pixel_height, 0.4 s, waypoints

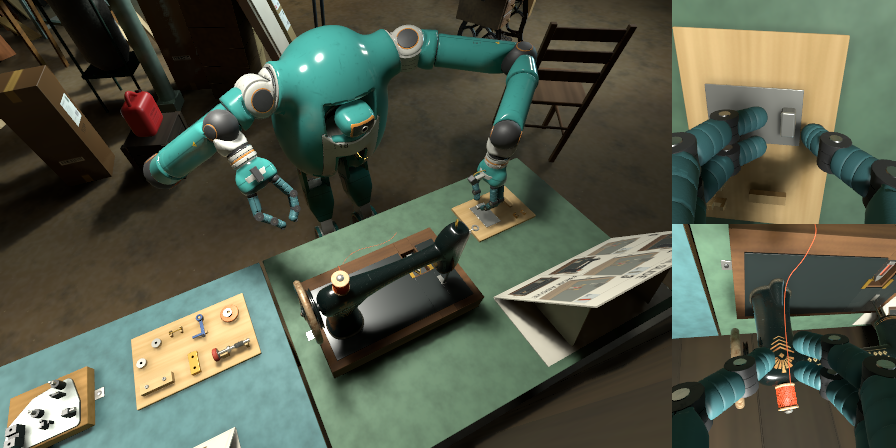R -146 600 462, 50 71 -50, 79 -13 60, 12, tips 0 -15 145, 12 14 146, -12 14 146. L 398 811 670, 2 100 -7, -41 8 91, 23, tips 0 21 146, 12 -20 147, -12 -20 147. Base. Camera 867, -5 80 59, 100 6 0

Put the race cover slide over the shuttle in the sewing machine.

R285218267500500500499t500500500i500500500m500500500 L480204037500500500499t500500500i500500500m500500500 B500500500
